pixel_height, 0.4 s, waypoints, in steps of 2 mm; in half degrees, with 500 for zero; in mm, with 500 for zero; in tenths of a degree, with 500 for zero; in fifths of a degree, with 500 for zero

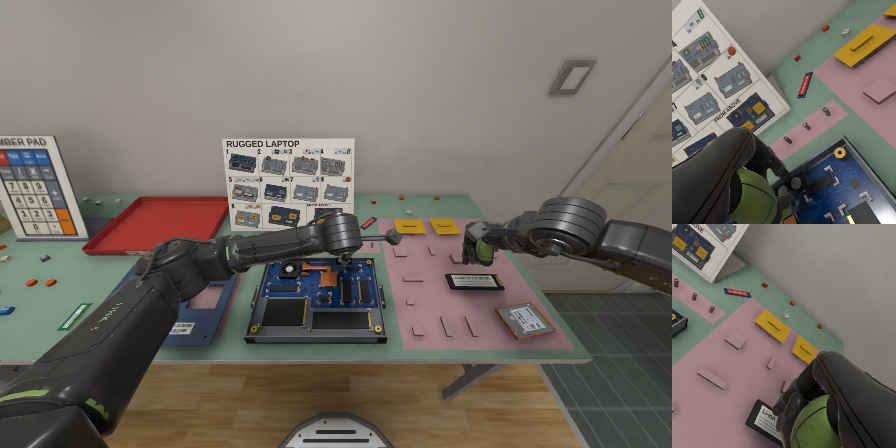R 301 408 325, 1 100 -3, 1 3 100, 0, tips 21 44 80, 17 48 125, 6 43 75, -10 41 66, -22 38 60. L 21 476 385, -1 100 -1, 2 -1 -100, 4, tips 15 -34 124, 15 -61 126, 7 -45 63, -10 -43 56, -22 -41 51. Base. Head 0 42. Camera 1321, 0 67 74, 100 0 0

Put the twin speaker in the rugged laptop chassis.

R466260456t500500500i500500500m500500500r500500501l500500501 L353261416500501499496t502486495i503515495m500500501r500500500l501501500 B500500500
